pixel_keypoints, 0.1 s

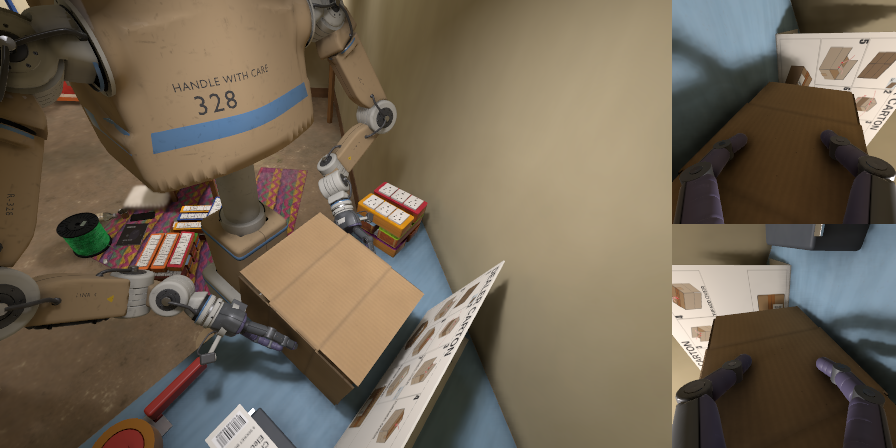R -109 250 623, 84 50 23, -44 37 82, 75, tips 0 -46 146, 0 46 146. L 68 107 784, 31 91 -25, 44 -38 -82, 85, tips 0 51 146, 0 -51 146. Base. Camera 741, 7 -71 -70

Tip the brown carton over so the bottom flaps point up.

R395627422458669469438662462t500501501i500499500 L517479441540546470514551462t500500500i500501500 B500500500
